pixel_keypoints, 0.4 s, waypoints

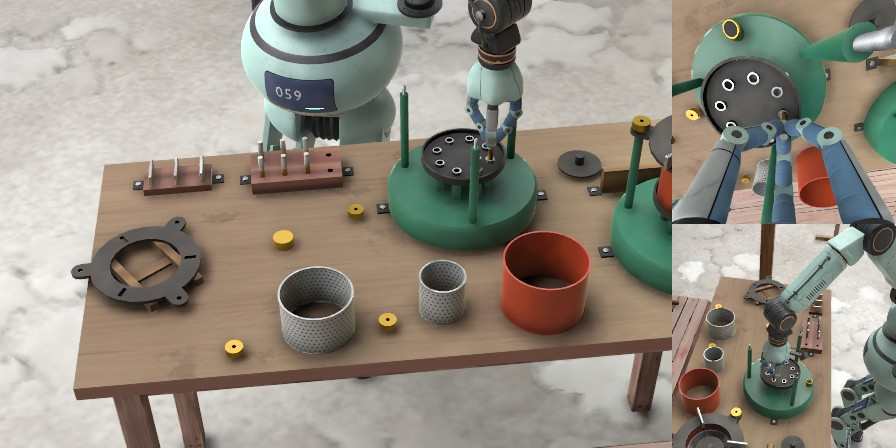R 262 -148 1873, 4 75 66, 76 40 -51, 3, tips 0 -9 146, 7 5 146, -9 5 146. Base. Camera 1289, -5 -75 -66

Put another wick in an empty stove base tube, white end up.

R656302512644383514662396509t500520487i474486480m527485478
